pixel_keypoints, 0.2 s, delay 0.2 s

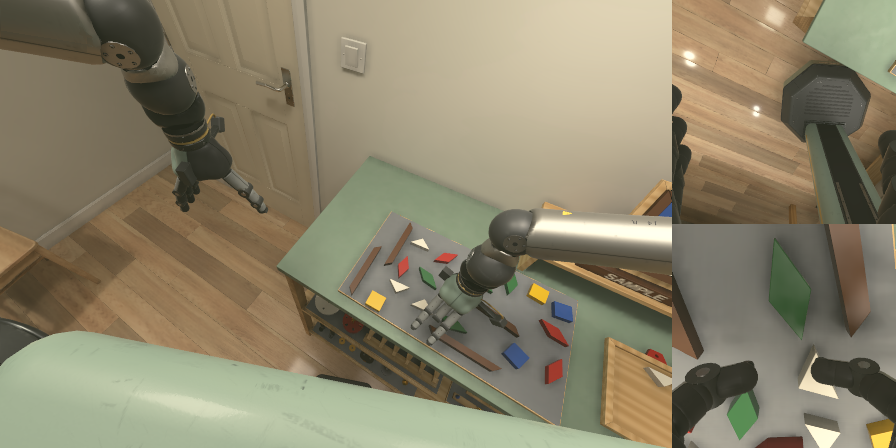R 275 205 679, 0 57 82, -74 55 -38, 32, tips 0 -26 129, 23 100 132, 0 24 131, -23 100 132. L -219 -44 533, 0 58 82, 99 14 -10, 126, tips 0 76 145, 23 -74 147, 0 -74 147, -23 -74 147. Base. Camera 732, 0 -58 -82

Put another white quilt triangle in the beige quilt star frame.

R603583515591597520584628504t500500500i500503497m500500500r500503497 L362393501423472500354458501 B500500500
